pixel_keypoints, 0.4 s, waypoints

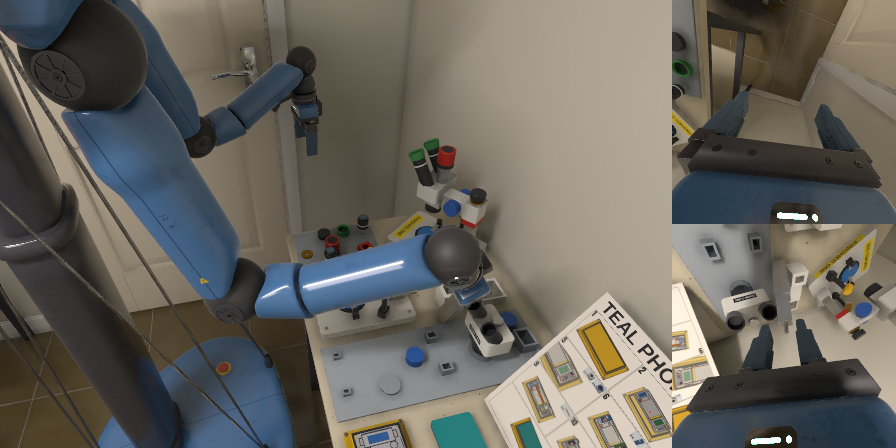R 234 108 805, 35 30 89, -41 -81 43, 34. L -83 -229 1254, 1 76 65, -35 -61 72, 94. Base. Camera 801, -1 -76 -65

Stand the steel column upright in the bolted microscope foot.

R622569509637608509621570508 L467316500 B500500500
